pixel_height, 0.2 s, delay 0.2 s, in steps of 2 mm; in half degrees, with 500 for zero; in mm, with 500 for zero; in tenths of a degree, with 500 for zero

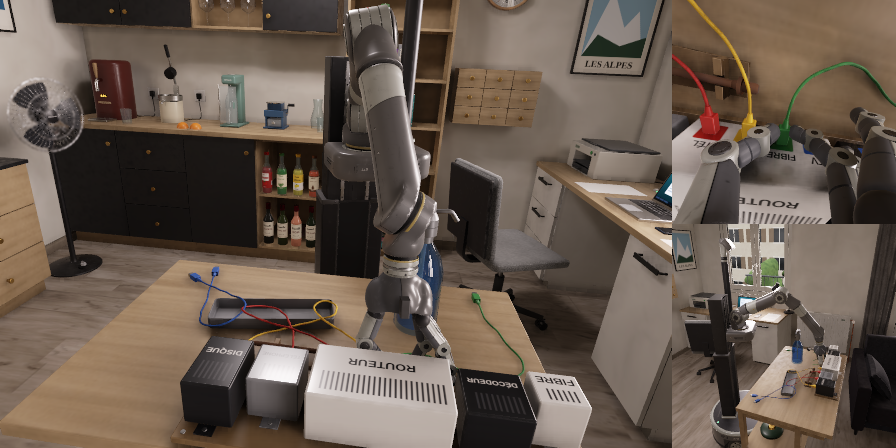R 123 500 607, 1 99 -15, 100 -1 2, 10, tips 0 -17 175, 30 95 176, 0 16 177, -30 93 176. Base. Camera 1354, 1 36 93, 100 -4 0

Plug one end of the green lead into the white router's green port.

R394366427500500500509t500495499i500500500m500505500r500501500 B499500500
